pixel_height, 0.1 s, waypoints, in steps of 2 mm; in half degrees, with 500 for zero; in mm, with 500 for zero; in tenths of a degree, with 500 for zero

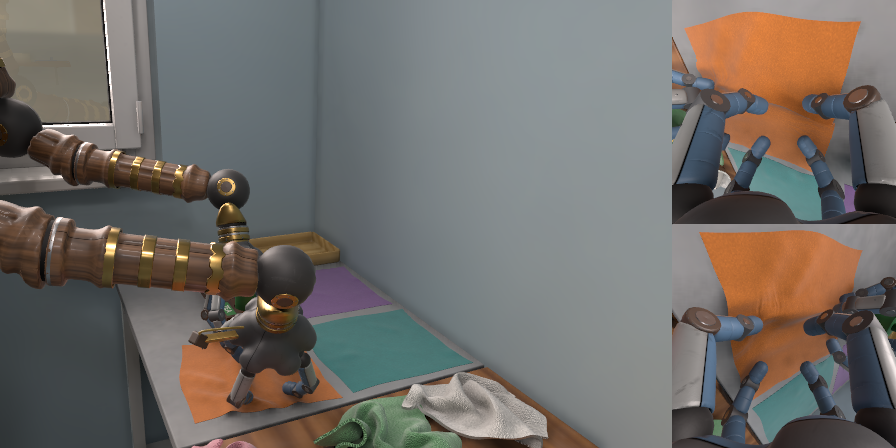R -101 524 848, -16 83 54, 48 -41 78, 78, tips 0 -50 177, 47 0 176, 0 47 177, -47 0 177. L -150 530 970, 17 91 -39, -87 32 37, 68, tips 0 46 177, 41 0 176, 0 -42 176, -41 0 176. Base. Camera 1341, 1 30 96, 100 -3 0

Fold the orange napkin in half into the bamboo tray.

R265372407497500498487t500504501i496500501m500496501r504500501 L246337405501500500507t500501502i506500503m500495503r494500503 B500500500
